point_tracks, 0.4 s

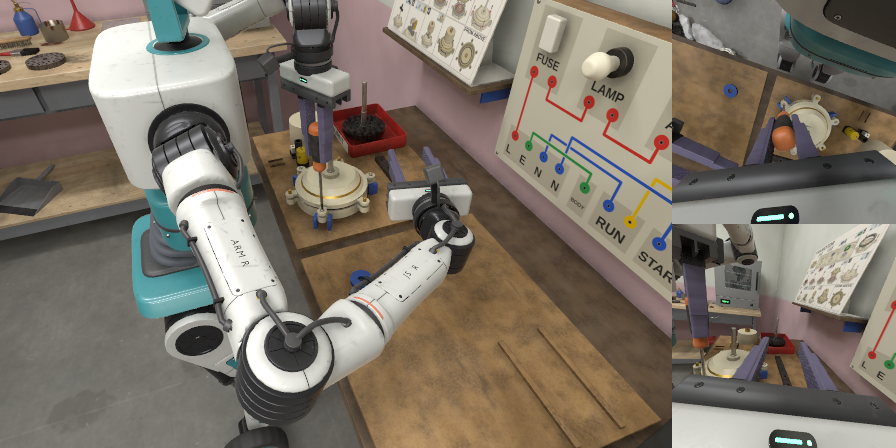R 139 -128 793, -8 -62 78, 100 -8 4, 56. L -34 -140 813, 3 74 67, -72 -45 53, 29. Base. Camera 649, -2 -74 -67
0: (423.5, 191.0, 0.700)
1: (388.6, 156.8, 0.792)
2: (428.0, 154.0, 0.795)
10: (313.9, 92.2, 0.733)
11: (308.9, 146.6, 0.826)
12: (326.5, 155.5, 0.800)
base: (0.000, 0.000, 0.000)

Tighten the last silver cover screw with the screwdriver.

0: (423.6, 191.0, 0.700)
1: (388.6, 156.8, 0.793)
2: (428.0, 154.1, 0.795)
10: (314.7, 91.7, 0.733)
11: (312.9, 150.9, 0.813)
12: (323.1, 150.2, 0.814)
